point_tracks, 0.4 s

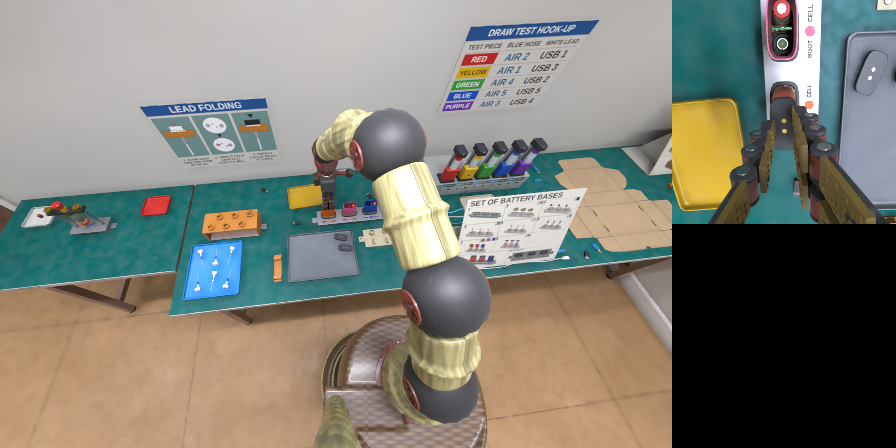R -32 -86 1004, -1 51 86, 14 85 -50, 16. Base. Camera 930, 0 -51 -86
0: (326.2, 181.9, 0.901)
1: (326.4, 197.8, 1.013)
2: (327.4, 205.1, 0.995)
base: (0.000, 0.000, 0.000)

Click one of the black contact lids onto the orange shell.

0: (326.2, 182.8, 0.904)
1: (326.4, 198.5, 1.017)
2: (327.5, 205.7, 0.998)
